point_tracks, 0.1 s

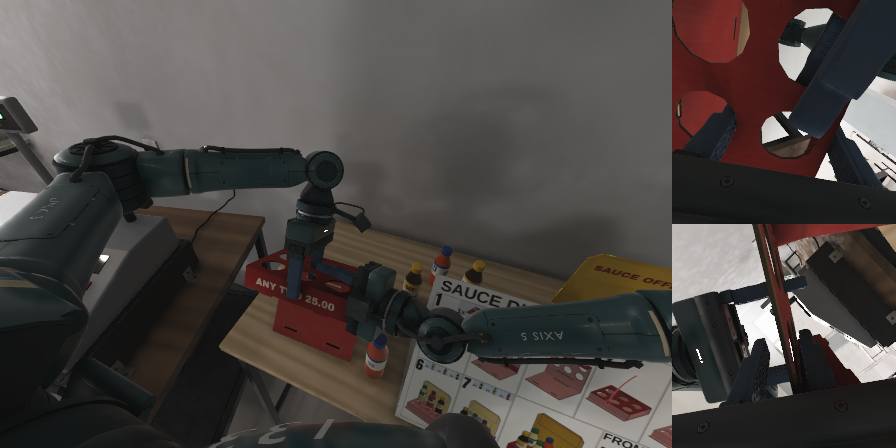R -23 97 474, -82 -26 51, -18 96 20, 30. L -59 108 497, -17 96 22, -32 16 -93, 78. Base. Camera 627, 0 -77 -64
0: (383.5, 305.9, 0.412)
1: (324.3, 264.6, 0.469)
2: (319.6, 290.3, 0.479)
10: (313.4, 218.9, 0.471)
11: (290.9, 291.3, 0.452)
12: (313.9, 272.2, 0.543)
base: (0.000, 0.000, 0.000)

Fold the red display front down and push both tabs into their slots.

0: (387.2, 309.7, 0.408)
1: (327.1, 267.5, 0.465)
2: (322.3, 293.5, 0.475)
10: (313.1, 218.3, 0.472)
11: (292.8, 289.6, 0.457)
12: (313.0, 272.3, 0.540)
